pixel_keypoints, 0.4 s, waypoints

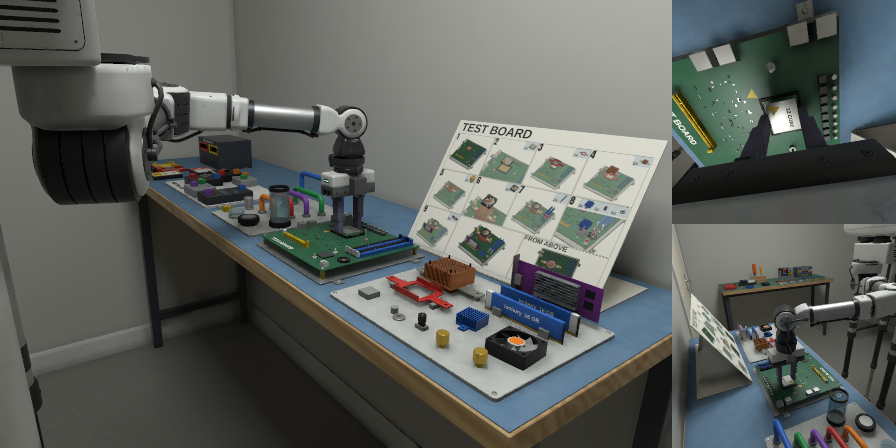R 27 3 1081, 0 96 28, 82 -16 54, 39. Base. Camera 353, 1 -96 -29

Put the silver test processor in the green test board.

R511422501498506498524499503 B500500500
